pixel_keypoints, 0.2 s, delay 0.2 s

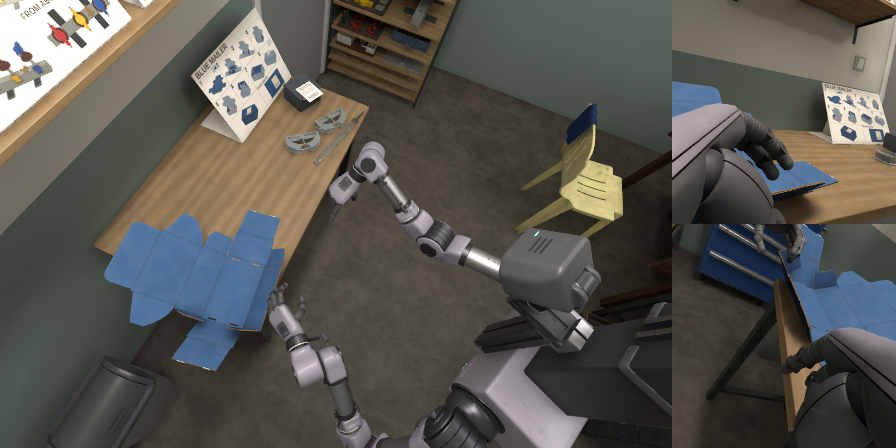R 19 -56 1163, -11 43 90, -75 55 -36, 72, tips 15 -12 123, 26 105 125, 5 44 74, -11 40 66, -27 38 60. L -130 210 1012, 8 -51 86, 77 58 27, 50, tips 15 -14 124, 23 -79 125, 5 -79 125, -14 -79 122, -35 -80 109. Base. Camera 1940, 10 -42 -90

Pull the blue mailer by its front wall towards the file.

R509447500t500501501i500500500m500500500r500500500l500500499 L446655488452621497433607486t499500500i500500499m500500500r500500500l500500500 B500500500
